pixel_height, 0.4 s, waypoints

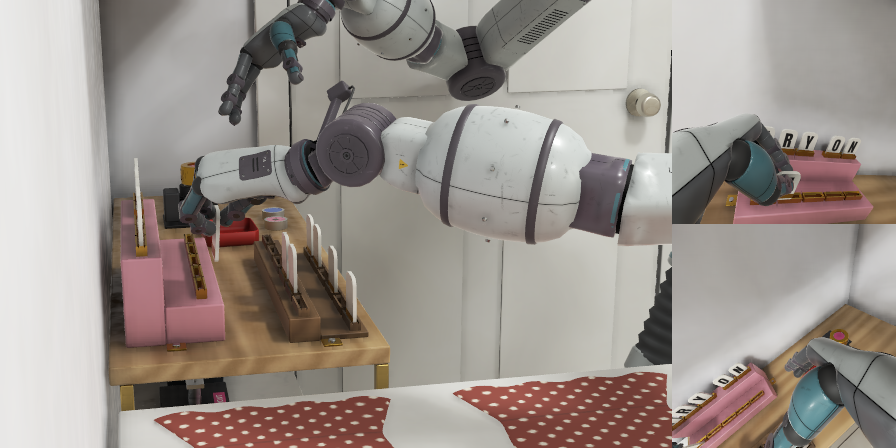R -119 220 1691, -10 65 -75, -77 43 47, 119, tips 21 -14 152, 30 130 154, 6 130 155. L -156 332 1344, -31 66 68, 94 15 29, 0, tips 22 -47 153, 30 -67 155, 6 -68 155. Base. Camera 482, 0 25 97, 100 1 0

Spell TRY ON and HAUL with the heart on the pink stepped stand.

R261092261t500500500i500500500 L202231135500500500499t501487495i500509497m500505498 B500500500
